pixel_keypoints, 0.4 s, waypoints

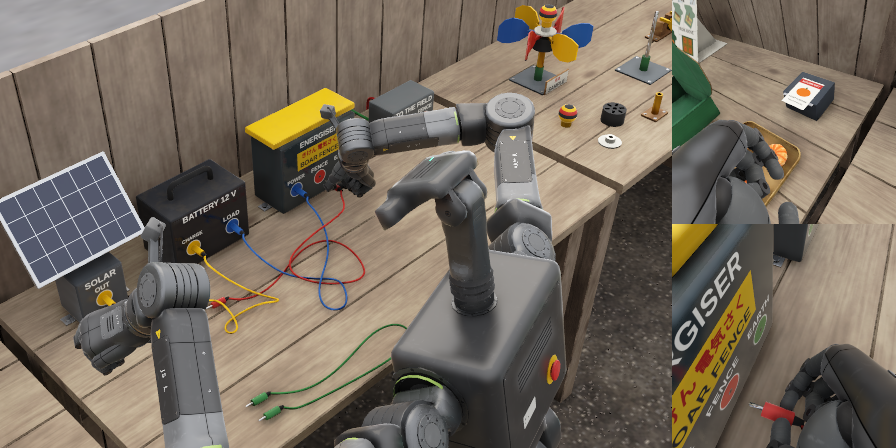R -2 -73 2001, -52 61 60, 66 -15 73, 2, tips 19 34 106, 19 57 109, 6 46 63, -10 43 56, -22 42 51. L -306 172 1301, 0 44 90, 98 -17 9, 12, tips 17 -28 106, 17 -66 108, 6 -43 74, -10 -40 66, -21 -39 59. Base. Camera 1236, 0 -78 -63

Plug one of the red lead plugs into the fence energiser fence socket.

R523391504493445506497444503t500506497i501494497m500500500r500499500l501500500 L266635500299675500274682500t501501500m500500500r500500500l500500500 B500500500
